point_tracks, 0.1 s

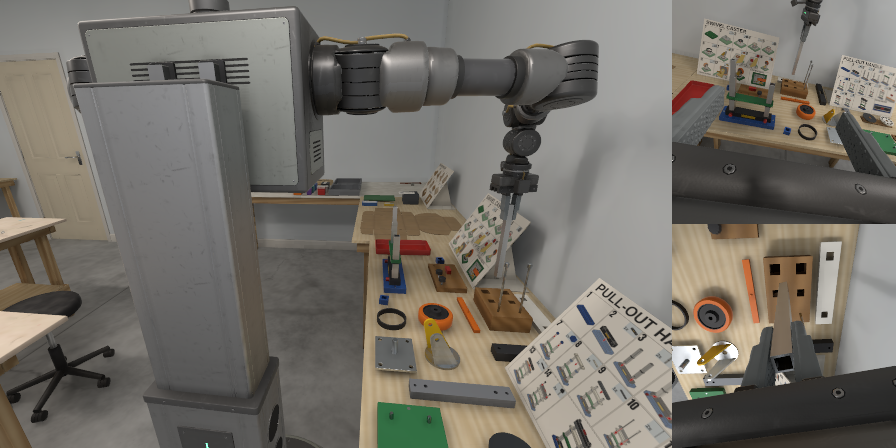R 505 -25 876, 2 94 33, 100 -5 6, 16. L -226 -177 1028, 98 17 -8, -13 33 -94, 110. Base. Camera 1353, -2 -94 -33
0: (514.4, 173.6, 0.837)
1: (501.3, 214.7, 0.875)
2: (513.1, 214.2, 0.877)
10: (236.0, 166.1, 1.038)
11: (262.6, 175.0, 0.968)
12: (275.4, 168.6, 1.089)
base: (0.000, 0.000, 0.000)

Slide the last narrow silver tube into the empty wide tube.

0: (494.7, 166.6, 0.870)
1: (485.9, 206.6, 0.907)
2: (491.4, 206.0, 0.912)
10: (236.0, 166.2, 1.039)
11: (262.6, 175.0, 0.969)
12: (275.4, 168.7, 1.090)
